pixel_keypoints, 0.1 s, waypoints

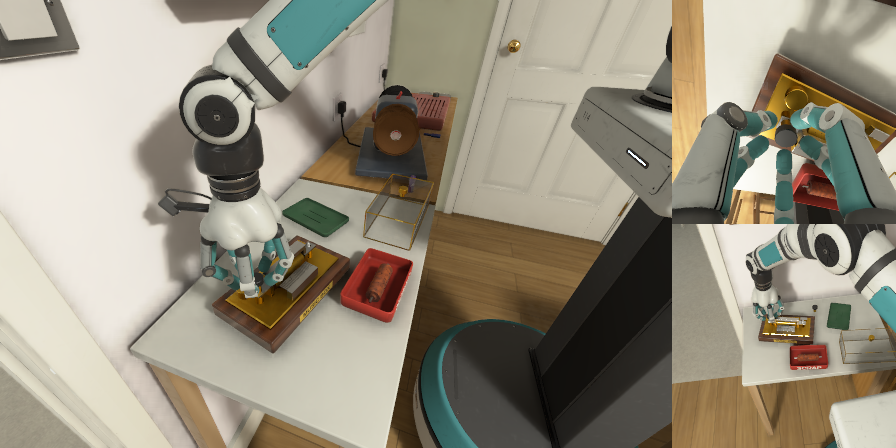R -127 78 480, -2 81 59, 88 -27 40, 35, tips 0 -25 146, 24 -8 146, 15 21 147, -15 21 146, -24 -8 146. Camera 443, 2 -81 -59

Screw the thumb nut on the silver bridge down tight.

R405470495406587476429553514t500500500i500500500m500499500r500500500l500500500
